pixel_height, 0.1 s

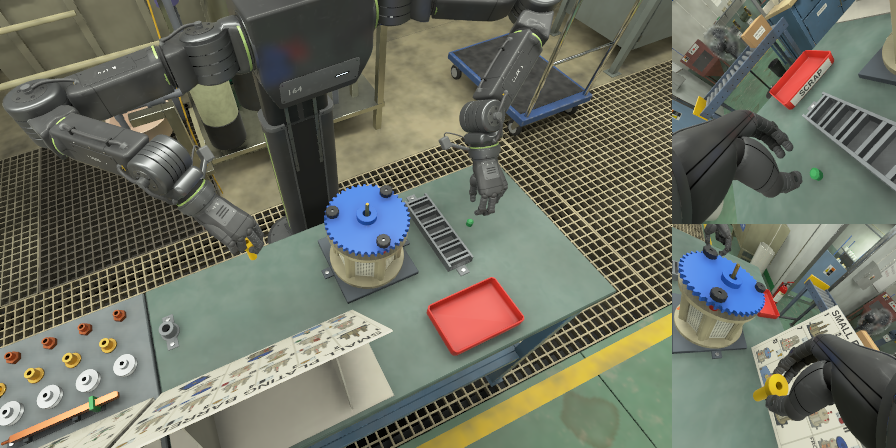R -196 598 376, 0 100 0, 90 0 -44, 21, tips 13 21 104, 20 55 106, 6 54 105, -9 36 47, -19 35 43. L 286 742 553, 0 100 0, -24 0 97, 24, tips 13 -21 104, 20 -58 105, 5 -58 105, -8 -34 55, -17 -33 50. Base. Camera 824, -5 82 57, 100 6 0

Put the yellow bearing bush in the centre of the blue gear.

R280219257500488500485t501509498i499494499m500496499r500499500l500500500 L476203082500500500499t500500500i500500500m500500500r500500500l500500500 B500500500
